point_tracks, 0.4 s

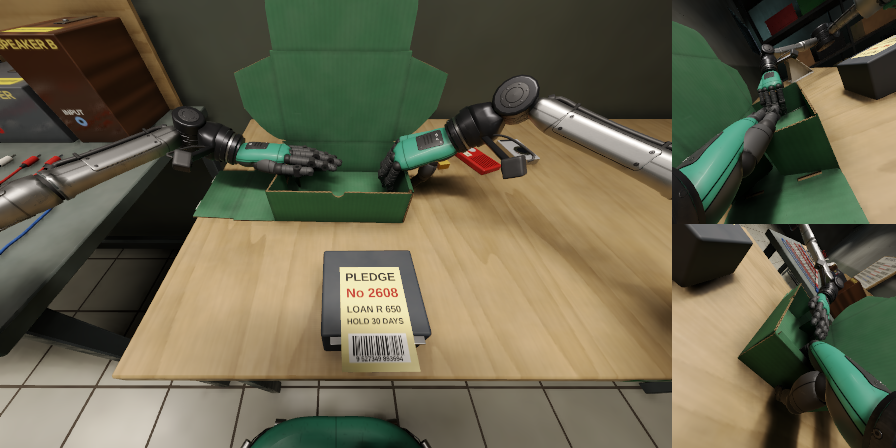R 130 -73 472, -10 48 87, -99 -7 -8, 6, tips 14 38 123, 21 58 125, 4 60 125, -12 59 121, -28 61 109. L -81 -64 477, 46 69 57, -89 37 27, 27, tips 48 -106 74, 27 -143 97, 4 -153 102, -18 -145 98, -39 -122 86. Base. Head 0 30. Camera 332, 0 -65 -76
0: (421.9, 143.3, 0.367)
1: (402.8, 188.6, 0.473)
2: (390.8, 187.7, 0.471)
3: (0.014, 0.038, 0.123)
4: (0.021, 0.058, 0.125)
5: (0.004, 0.060, 0.125)
6: (-0.012, 0.059, 0.121)
7: (-0.028, 0.061, 0.109)
10: (260.6, 142.7, 0.409)
11: (287.7, 197.3, 0.483)
12: (306.4, 188.2, 0.471)
13: (0.048, -0.106, 0.074)
14: (0.027, -0.143, 0.097)
15: (0.004, -0.153, 0.102)
16: (-0.018, -0.145, 0.098)
17: (-0.039, -0.122, 0.086)
base: (0.000, 0.000, 0.000)
head: (0.001, 0.519)

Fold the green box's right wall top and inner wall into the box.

0: (415.6, 134.6, 0.378)
1: (400.8, 187.8, 0.472)
2: (391.4, 187.3, 0.471)
3: (0.016, 0.042, 0.122)
4: (0.021, 0.055, 0.124)
5: (0.004, 0.059, 0.125)
6: (-0.013, 0.059, 0.121)
7: (-0.027, 0.061, 0.109)
10: (262.3, 153.0, 0.427)
11: (288.2, 205.3, 0.497)
12: (306.8, 196.2, 0.485)
13: (0.050, -0.105, 0.074)
16: (-0.018, -0.145, 0.097)
17: (-0.039, -0.120, 0.087)
